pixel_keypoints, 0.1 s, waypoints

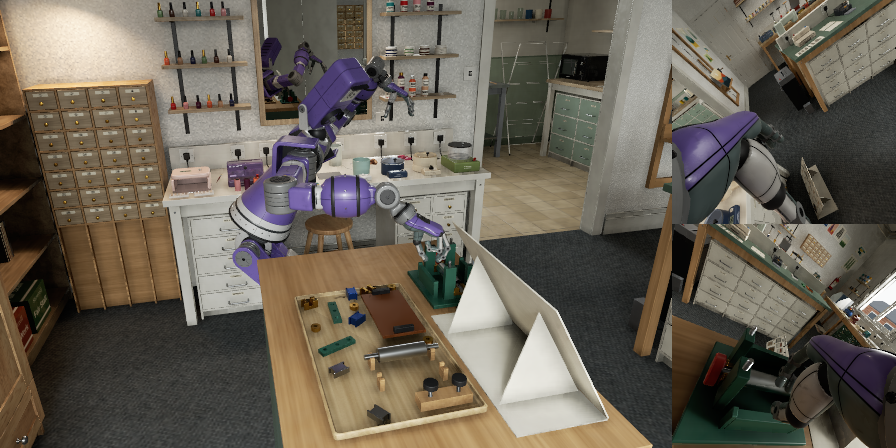R 267 93 1404, 14 94 32, 98 -7 -21, 19, tips 15 30 123, 23 64 125, 6 65 125, -10 40 66. L 268 -469 2140, 2 93 37, -97 11 -21, 96, tips 15 12 123, 21 -106 124, 4 -106 125, -13 -107 122. Base. Camera 1580, -2 -93 -37

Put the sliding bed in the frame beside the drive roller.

R557496495561558487574558467t500497501i500503500m500502501r500500501 L562292500549336500574334499 B499500500
